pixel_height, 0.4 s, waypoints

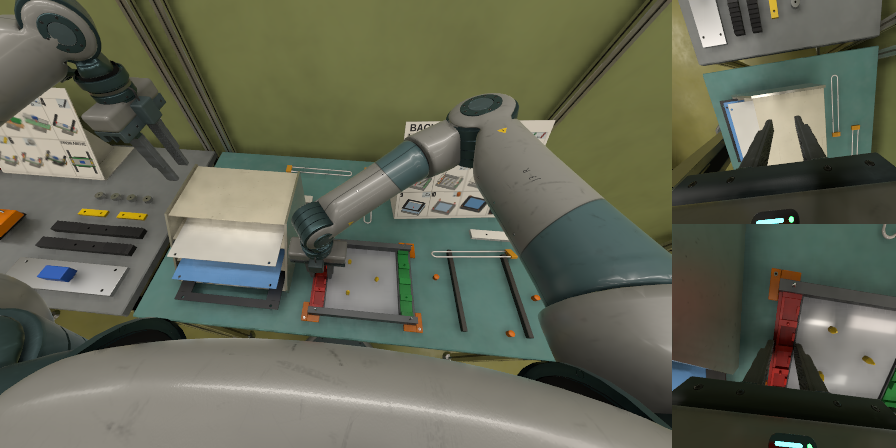R -41 614 227, -1 100 1, 100 1 -9, 38. L -372 370 392, 0 100 0, 10 0 100, 40. Base. Head 6 57. Camera 637, 0 84 54, 100 0 0

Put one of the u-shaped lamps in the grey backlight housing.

R327264073498508498500 L175167267 B500500500 E499499
